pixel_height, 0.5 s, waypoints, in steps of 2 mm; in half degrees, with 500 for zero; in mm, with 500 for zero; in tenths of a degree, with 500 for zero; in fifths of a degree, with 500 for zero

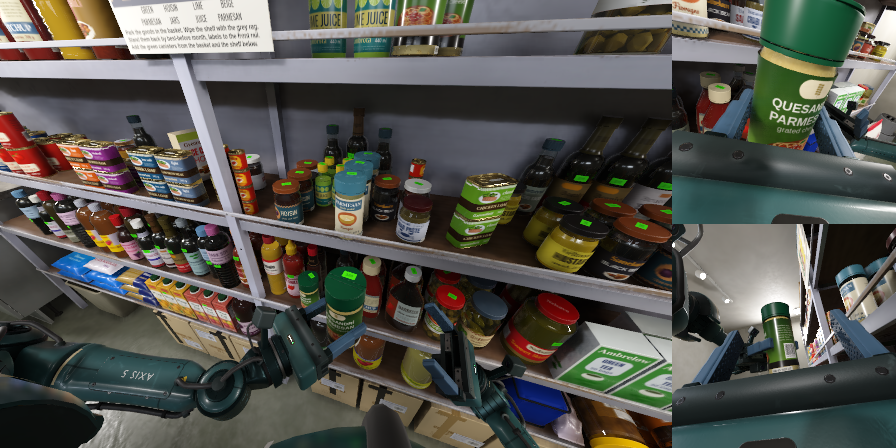R 172 392 214, -62 -75 23, 34 1 94, 100. L 18 369 240, 83 1 56, 56 -1 -83, 66. Base. Head 10 35. Camera 1439, 0 57 82, 100 0 0

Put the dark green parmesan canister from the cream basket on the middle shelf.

R431334523500500500500 L345313536500500500490 B510497462
